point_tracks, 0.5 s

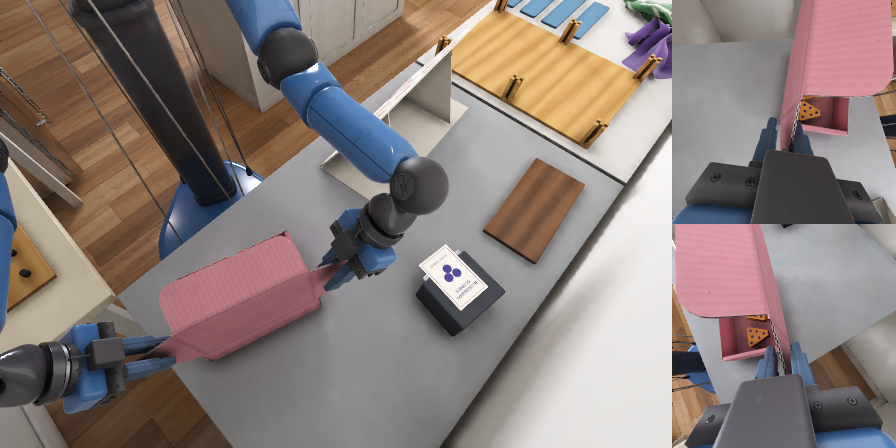R -263 195 543, 53 15 83, 41 82 -41, 22. L -11 86 598, -53 60 60, -45 -80 40, 22. Base. Camera 748, 0 -46 -89
0: (69.3, 367.7, 0.443)
1: (157.8, 339.6, 0.551)
2: (163.8, 366.3, 0.534)
10: (371.0, 232.3, 0.526)
11: (323.0, 264.0, 0.606)
12: (334.3, 285.6, 0.589)
base: (0.000, 0.000, 0.000)

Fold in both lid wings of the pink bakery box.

0: (67.4, 366.3, 0.442)
1: (157.8, 345.2, 0.546)
2: (160.7, 357.9, 0.538)
10: (371.2, 232.6, 0.526)
11: (326.1, 269.9, 0.602)
12: (331.5, 280.1, 0.594)
